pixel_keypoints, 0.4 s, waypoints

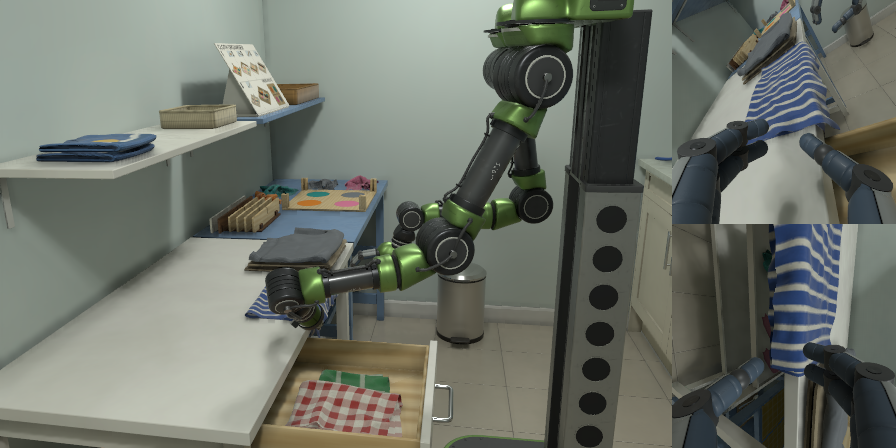R 67 154 1729, -82 54 18, -57 -80 -22, 38, tips 0 -28 146, 12 27 147, -12 27 147. L -86 207 1422, -15 10 98, 75 66 4, 30, tips 0 24 146, 12 -23 147, -12 -23 147. Base. Camera 1451, -3 -96 -28

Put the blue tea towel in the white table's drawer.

R558549488527593486516561482t500492500i500509500m500509500 L470576524465598518445586511t500499500i500500500m500501500 B500500500
